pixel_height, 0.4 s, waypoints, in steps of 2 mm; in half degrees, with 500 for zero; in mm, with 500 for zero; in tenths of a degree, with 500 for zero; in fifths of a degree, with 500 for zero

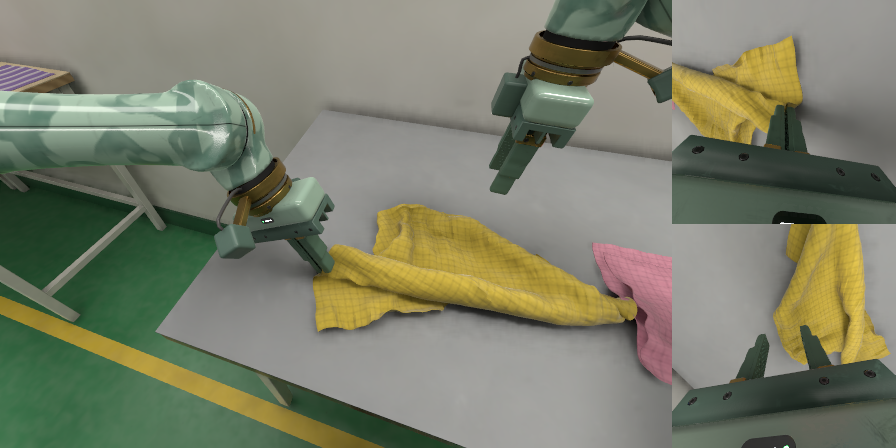R 219 225 295, -2 100 0, -34 -1 -94, 43. L -19 317 215, 48 87 -15, -82 50 27, 2. Base. Head 0 48. Camera 489, 0 74 67, 100 0 0

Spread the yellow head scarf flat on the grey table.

R500171132 L348266086500507499503 B507510532 E500500
